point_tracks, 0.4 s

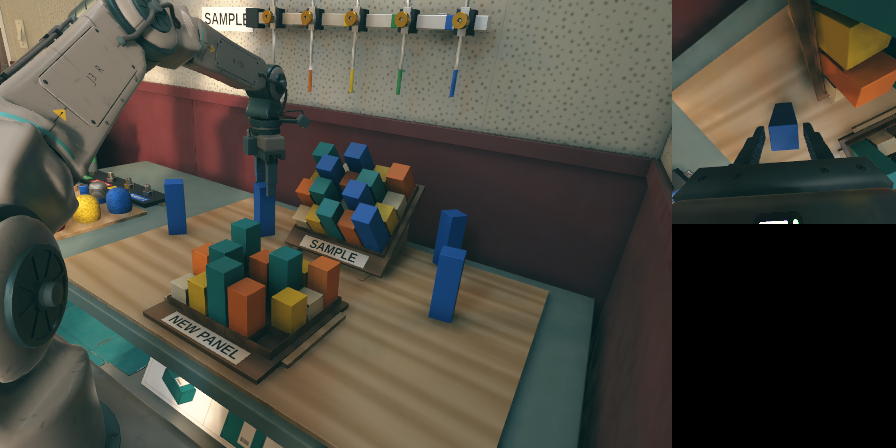R -159 -84 922, -6 92 38, 51 36 -78, 54. Base. Camera 408, 7 -92 -38
0: (264.3, 132.0, 0.876)
1: (258.7, 181.0, 0.950)
2: (271.0, 190.4, 0.893)
base: (0.000, 0.000, 0.000)

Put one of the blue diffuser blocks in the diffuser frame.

0: (264.3, 132.1, 0.876)
1: (261.2, 183.0, 0.938)
2: (268.1, 188.4, 0.905)
